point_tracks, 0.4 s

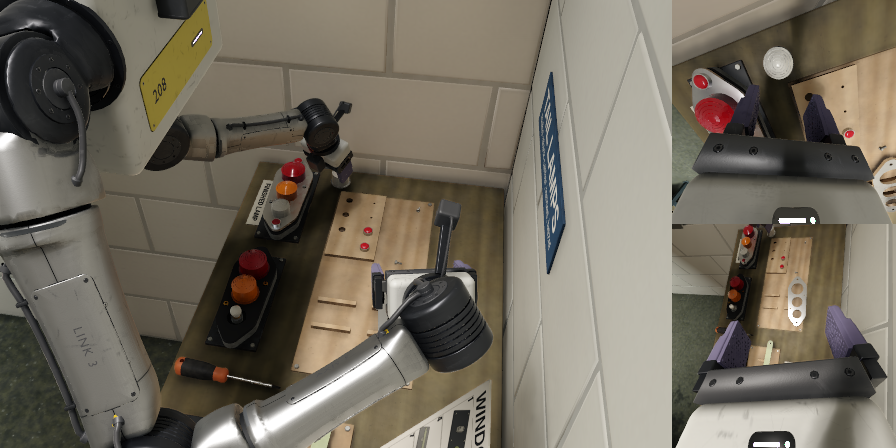R 104 69 832, -4 -18 98, 100 -4 3, 94. L -5 -126 1459, 20 44 88, 78 47 -41, 56. Camera 1010, -1 -72 -70
0: (435.0, 306.7, 0.714)
1: (372.2, 279.4, 0.830)
2: (461.9, 275.9, 0.834)
10: (320.9, 136.6, 1.354)
11: (346.2, 173.9, 1.443)
12: (319.5, 159.1, 1.475)

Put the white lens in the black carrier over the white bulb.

0: (435.2, 307.0, 0.714)
1: (372.4, 279.6, 0.830)
2: (462.0, 276.1, 0.834)
10: (328.5, 132.2, 1.384)
11: (355.2, 163.1, 1.480)
12: (325.3, 153.9, 1.505)
